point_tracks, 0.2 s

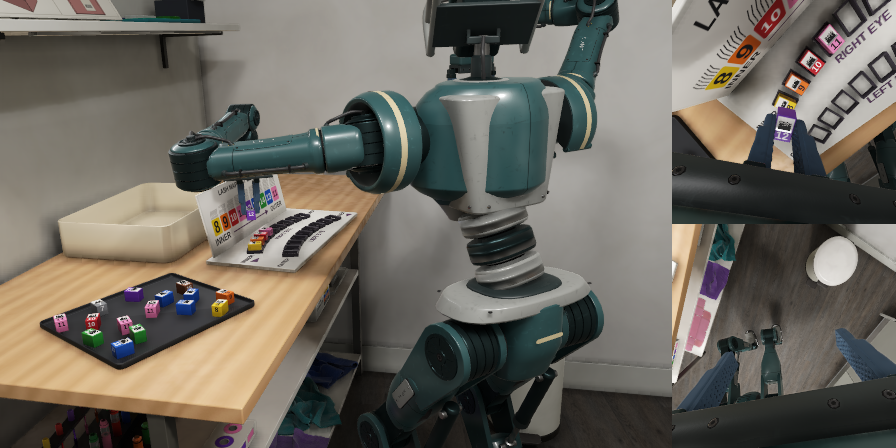R 356 -326 1625, 4 96 29, 89 -17 43, 110. L -199 -36 1426, 4 96 29, 97 -10 20, 19. Base. Camera 1314, -4 -96 -29
0: (471.1, 52.4, 1.590)
1: (450.0, 101.5, 1.597)
2: (488.9, 97.6, 1.653)
10: (244.8, 156.3, 1.391)
11: (257.6, 206.6, 1.430)
12: (240.6, 208.2, 1.422)
base: (0.000, 0.000, 0.000)

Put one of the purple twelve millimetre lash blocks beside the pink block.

0: (471.1, 52.5, 1.590)
1: (450.0, 101.6, 1.597)
2: (488.9, 97.6, 1.653)
10: (257.0, 156.8, 1.456)
11: (267.1, 204.2, 1.501)
12: (254.7, 207.1, 1.480)
